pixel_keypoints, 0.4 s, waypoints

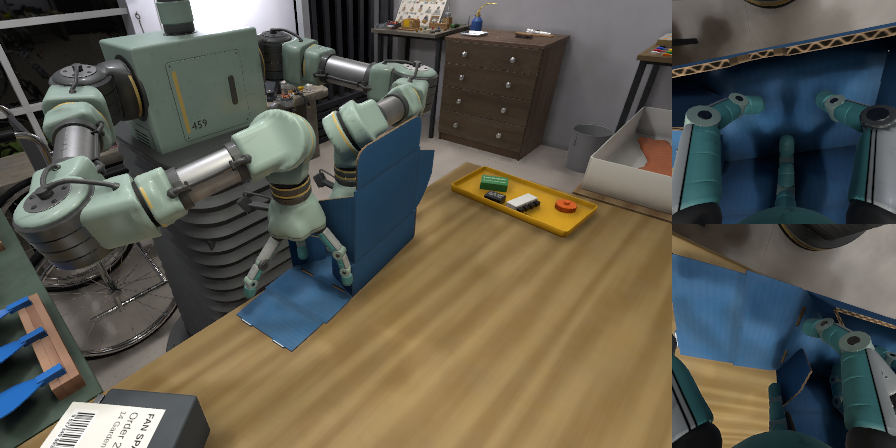R -54 70 689, 8 77 64, 76 -46 46, 131, tips 0 -107 129, 27 14 149, -77 28 144. L 36 44 776, 6 82 57, 31 -56 77, 58, tips 0 45 146, 28 -15 144, -30 -13 144. Base. Camera 485, -5 -83 -56

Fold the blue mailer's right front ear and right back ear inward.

R472479496440587508504523510t500501500i502507501m509510502 L515461508520527497513552517t500486498i495501500m506499499 B500500500
